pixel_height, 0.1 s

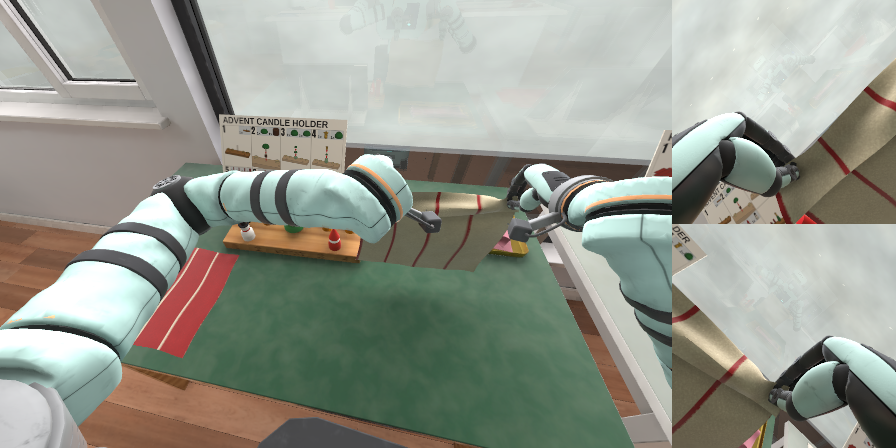R 286 292 318, 7 91 42, 16 -42 89, 0, tips 13 37 102, 14 48 105, 3 47 104. L 67 291 356, 8 91 42, -16 42 -89, 0, tips 12 -36 103, 16 -48 105, 4 -46 104. Base. Head 15 38. Camera 587, -3 72 69, 100 4 0

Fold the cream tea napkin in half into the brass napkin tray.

R511201296500500500500t503520490i503484493m501495497 L378191297500500500500t503479489i500516492m500506497 B531459494 E501500
